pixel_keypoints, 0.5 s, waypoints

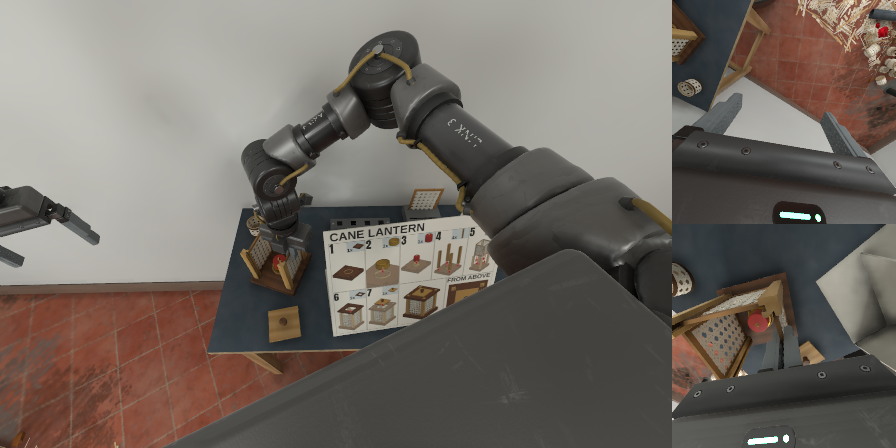R -115 76 671, 0 59 81, 95 26 -18, 3. L -508 44 465, 0 59 81, -92 31 -22, 110. Base. Camera 713, 0 -59 -81

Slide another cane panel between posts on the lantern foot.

R448502501448538504463546498 L148471501 B500500500
